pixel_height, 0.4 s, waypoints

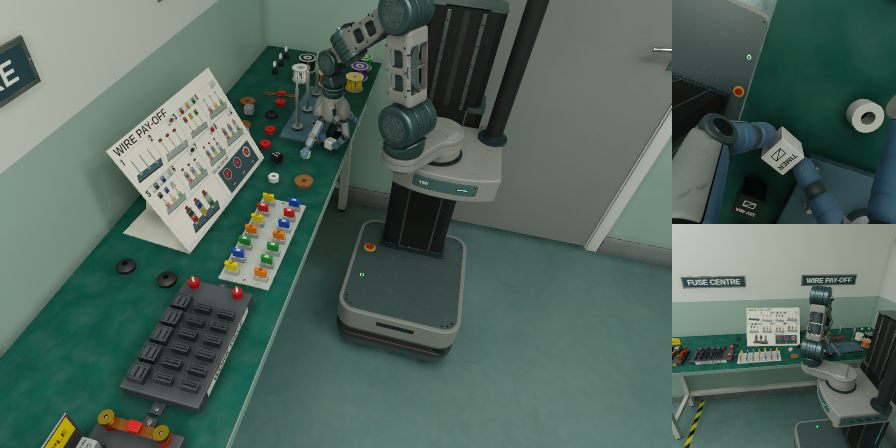R 23 833 1222, 0 100 0, -79 0 62, 29, tips 0 -23 158, 125 0 138, 0 25 158, -125 0 138. Base. Camera 869, 3 70 71, 100 -5 0

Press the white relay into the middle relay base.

R329139040500500500479t500516492i495500504m500477489r505500504 B500500500
